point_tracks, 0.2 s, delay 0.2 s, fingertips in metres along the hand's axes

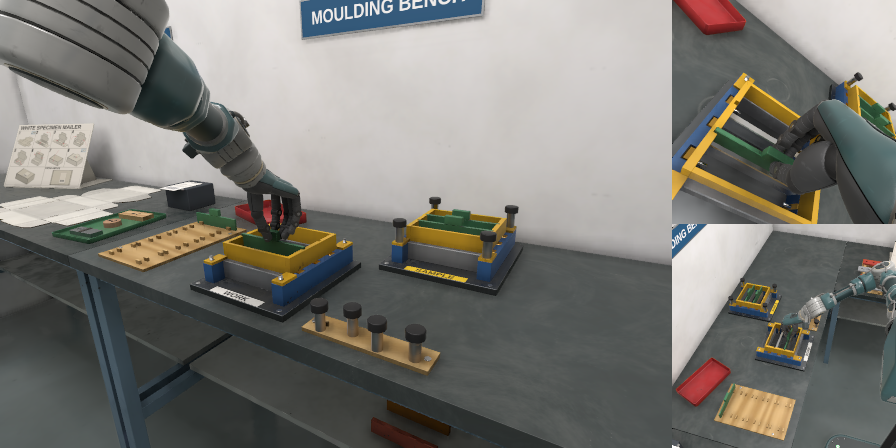R -122 16 769, 3 93 36, 56 -31 77, 6, tips 15 35 124, 21 56 126, 4 57 125, -12 51 121, -28 53 109. Base. Camera 347, -3 -95 -30
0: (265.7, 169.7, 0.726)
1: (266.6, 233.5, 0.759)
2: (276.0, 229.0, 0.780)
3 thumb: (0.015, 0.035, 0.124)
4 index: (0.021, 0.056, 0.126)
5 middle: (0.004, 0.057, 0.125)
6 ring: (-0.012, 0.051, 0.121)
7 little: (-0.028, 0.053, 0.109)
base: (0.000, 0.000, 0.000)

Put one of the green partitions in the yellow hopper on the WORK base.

0: (266.1, 172.3, 0.728)
1: (268.1, 235.3, 0.764)
2: (275.3, 231.8, 0.779)
3 thumb: (0.017, 0.051, 0.119)
4 index: (0.020, 0.045, 0.122)
5 middle: (0.004, 0.051, 0.123)
7 little: (-0.028, 0.053, 0.110)
